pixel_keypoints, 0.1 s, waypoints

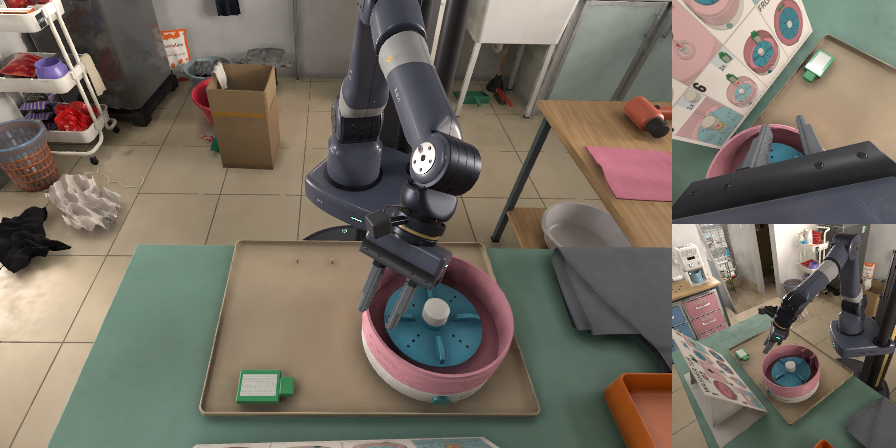R 62 125 581, -34 89 29, -80 -44 40, 36. Base. Camera 652, 2 -70 -71

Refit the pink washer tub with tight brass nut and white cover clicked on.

R546557449512677460490631479 B500500500
